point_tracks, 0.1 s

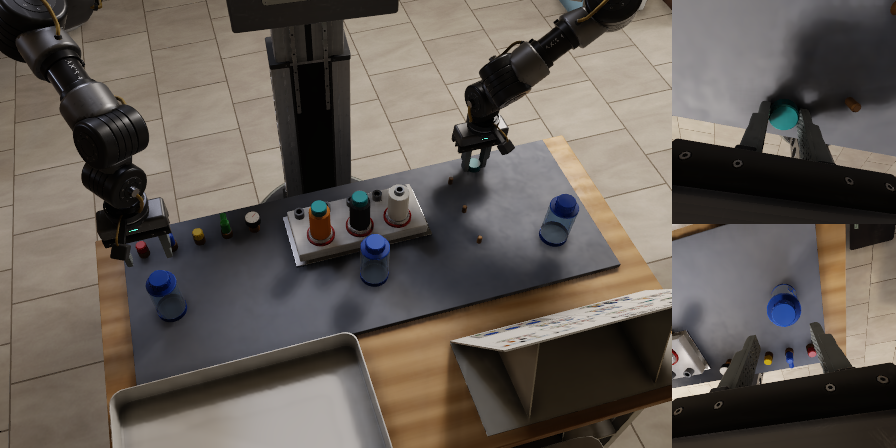R -335 54 1201, 2 59 81, -96 23 -14, 59. L 317 -140 1549, 3 59 81, -96 23 -14, 31. Base. Camera 1200, -3 -59 -81
0: (129.1, 212.8, 1.104)
1: (169.3, 248.1, 1.206)
2: (125.1, 258.6, 1.195)
10: (480.7, 125.3, 1.452)
11: (462.4, 164.7, 1.545)
12: (483.3, 159.9, 1.552)
base: (0.000, 0.000, 0.000)

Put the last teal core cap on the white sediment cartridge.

0: (129.0, 212.8, 1.104)
1: (169.2, 248.2, 1.206)
2: (125.1, 258.6, 1.195)
10: (480.7, 125.4, 1.452)
11: (468.8, 163.3, 1.547)
12: (476.9, 161.4, 1.550)
